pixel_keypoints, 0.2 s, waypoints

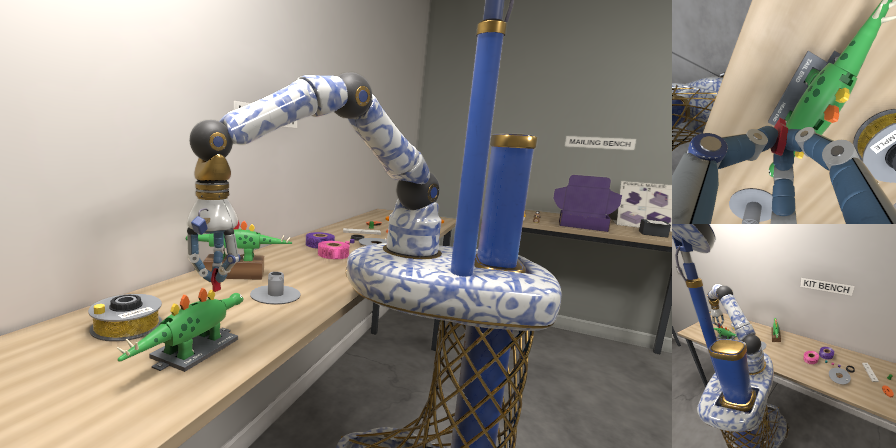R -233 97 806, -4 98 20, -88 -13 46, 0, tips 0 -14 145, 5 2 146, -5 2 145. Base. Camera 434, 6 -98 -20

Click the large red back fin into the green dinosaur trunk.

R357491521368585513345574533t500529479i463480461m536480461 B500501500
